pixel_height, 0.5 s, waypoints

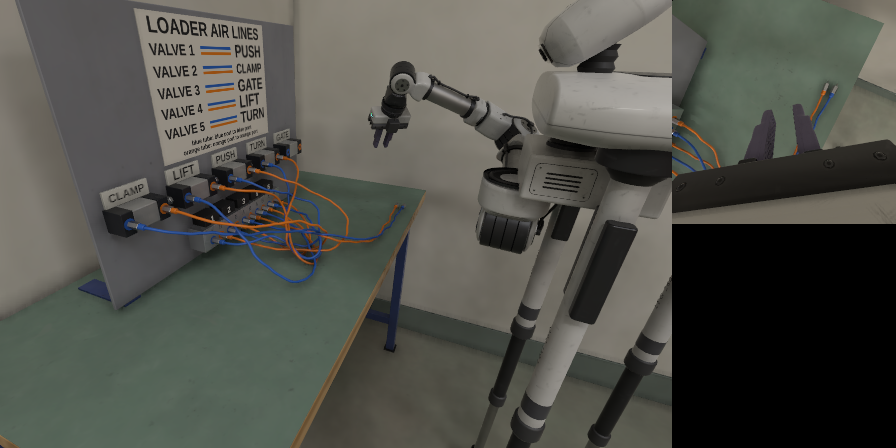R 147 249 1095, -13 87 47, 97 0 25, 22. Base. Camera 503, 1 44 90, 100 -2 0

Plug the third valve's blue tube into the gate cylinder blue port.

R401166159500543499500 B500500500
